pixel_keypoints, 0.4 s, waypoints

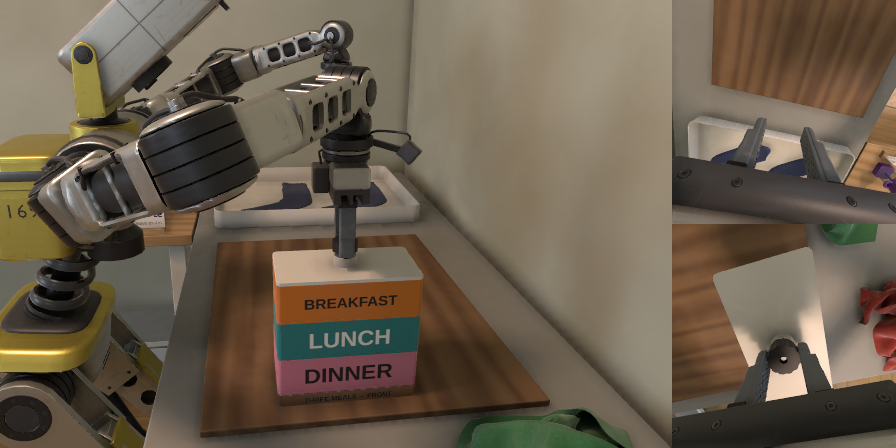R 12 26 806, -2 94 34, 13 34 -93, 34. L -1 -212 1320, -1 94 33, -99 4 -15, 42. Base. Camera 1310, 2 -94 -34

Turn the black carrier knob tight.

R511403503519522490498535515 L499280500 B500500500
